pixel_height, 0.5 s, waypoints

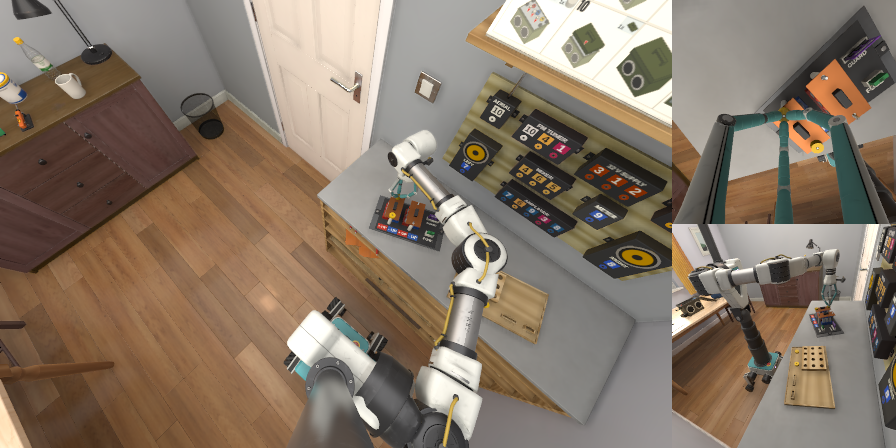R 252 938 541, 0 100 0, -7 0 -100, 8, tips 0 -10 199, 9 5 199, -9 5 199. Base. Camera 1045, 0 92 40, 100 0 0

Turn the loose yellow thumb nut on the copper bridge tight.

R398194099500541500499t500500501i500501500m500500500 B500500500
